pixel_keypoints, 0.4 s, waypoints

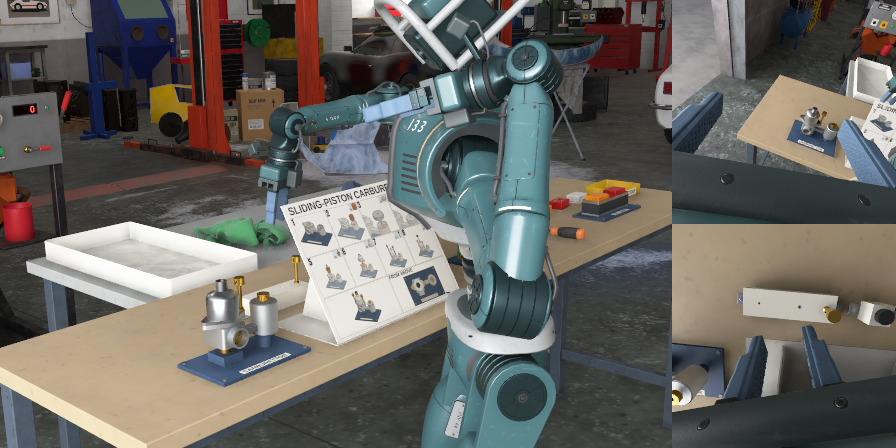R -132 -17 1953, -14 95 29, 43 -21 88, 35. L 77 -157 1242, -85 20 49, 46 -16 87, 110. Base. Camera 659, -2 -97 -24

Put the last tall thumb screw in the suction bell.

R457438534454521531461512532 L632296500 B500500500
